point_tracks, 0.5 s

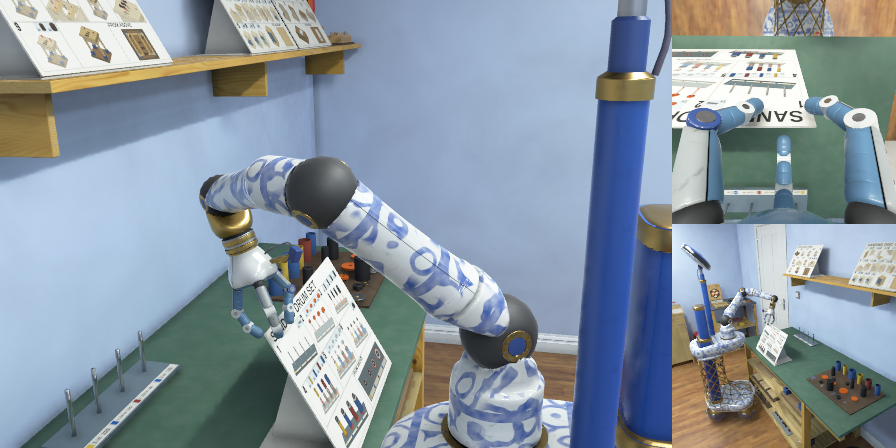R -111 183 1194, 35 92 17, -67 37 -65, 52, tips 0 -34 146, 30 17 146, -30 17 146. Base. Camera 772, -3 -96 -28
0: (248.4, 263.9, 1.173)
1: (287.5, 315.7, 1.217)
2: (258.4, 334.5, 1.171)
3: (0.000, -0.034, 0.146)
4: (0.030, 0.017, 0.146)
5: (-0.030, 0.017, 0.146)
base: (0.000, 0.000, 0.000)

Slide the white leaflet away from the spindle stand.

0: (249.7, 266.7, 1.173)
1: (287.8, 318.8, 1.216)
2: (260.8, 336.5, 1.173)
3: (0.000, -0.031, 0.146)
4: (0.027, 0.015, 0.146)
5: (-0.027, 0.015, 0.146)
